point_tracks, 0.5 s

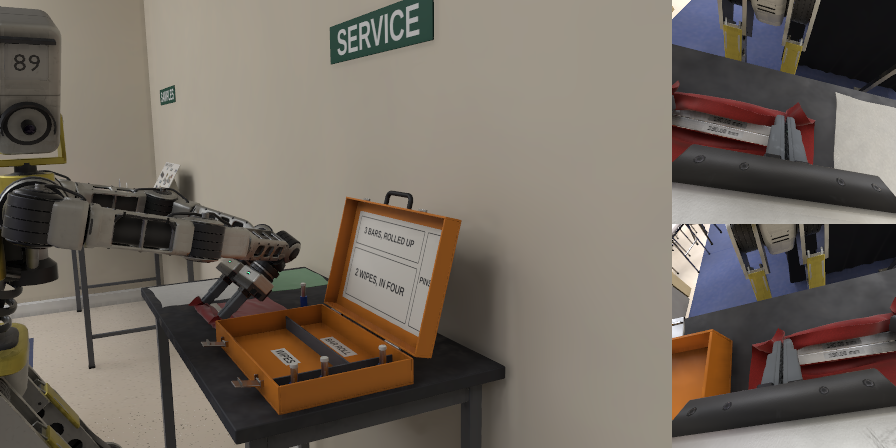R -255 208 1423, -64 74 -21, -44 -13 89, 2. L -322 190 1554, -64 74 -20, -43 -13 89, 2. Base. Camera 450, -3 -99 -16
0: (258.7, 273.9, 1.448)
1: (225.1, 314.7, 1.413)
2: (222.5, 312.2, 1.433)
10: (239.1, 262.8, 1.579)
11: (205.6, 297.6, 1.564)
12: (207.8, 299.7, 1.544)
base: (0.000, 0.000, 0.000)

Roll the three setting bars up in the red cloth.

0: (260.1, 272.6, 1.449)
1: (227.8, 314.3, 1.415)
2: (224.8, 311.5, 1.437)
10: (241.3, 261.6, 1.580)
11: (208.5, 296.9, 1.569)
12: (211.0, 299.4, 1.546)
